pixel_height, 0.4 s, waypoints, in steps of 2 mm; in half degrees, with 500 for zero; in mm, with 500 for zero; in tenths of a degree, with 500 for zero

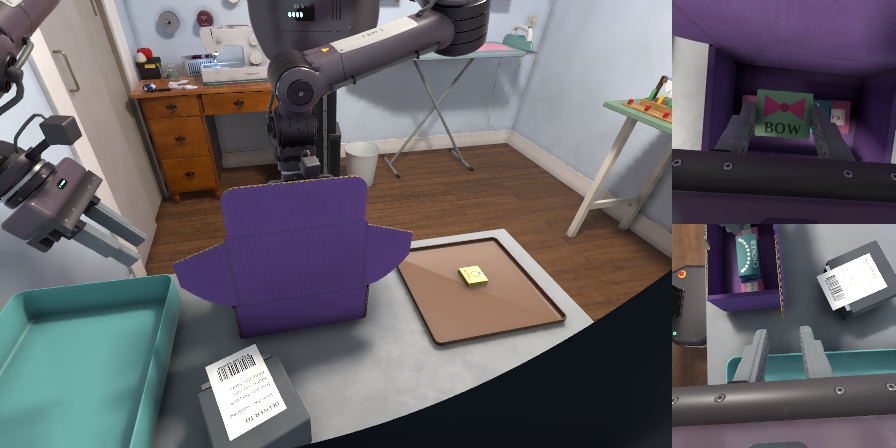R -270 311 356, 56 82 12, 21 0 -98, 30. L -44 414 482, 11 91 -40, -97 1 -23, 53. Base. Camera 1371, 1 60 80, 100 -1 0

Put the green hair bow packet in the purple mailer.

R130245530500500500500 L278265457499506501489 B500500500
